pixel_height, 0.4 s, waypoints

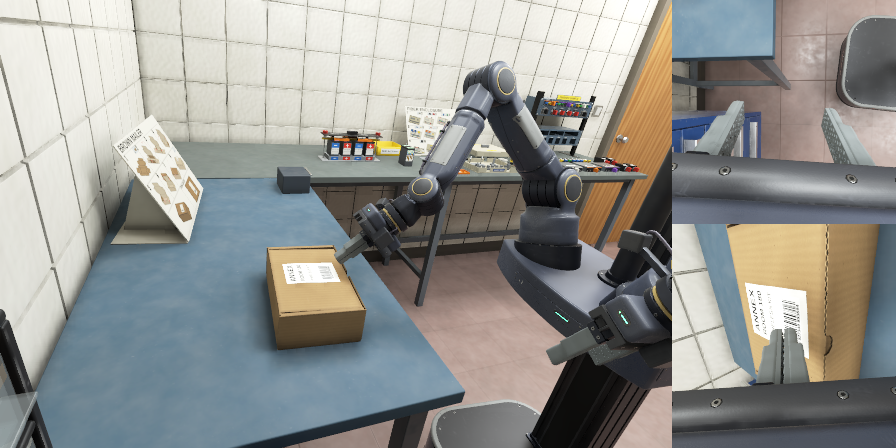R 53 399 694, -75 64 -18, 62 77 16, 1. L 366 334 374, -26 89 37, 95 17 25, 72. Base. Camera 516, 4 42 91, 99 -10 0

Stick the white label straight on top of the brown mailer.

R328264098501500498505 L580354182500500500500 B500500500
